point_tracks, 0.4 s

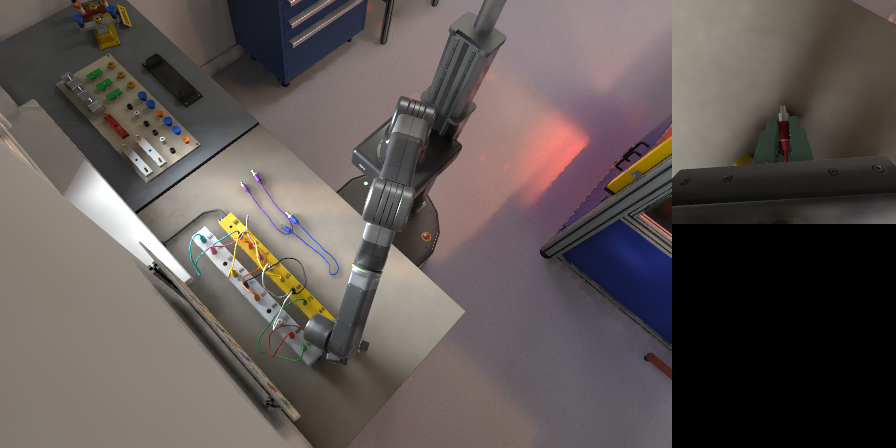R 45 369 1242, 36 43 83, -18 90 -39, 12. Base. Camera 1302, 5 -40 -92
0: (335.7, 339.8, 1.143)
1: (351.1, 342.5, 1.248)
2: (349.4, 353.5, 1.236)
base: (0.000, 0.000, 0.000)

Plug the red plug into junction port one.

0: (336.0, 339.0, 1.129)
1: (351.2, 343.8, 1.232)
2: (350.1, 350.9, 1.224)
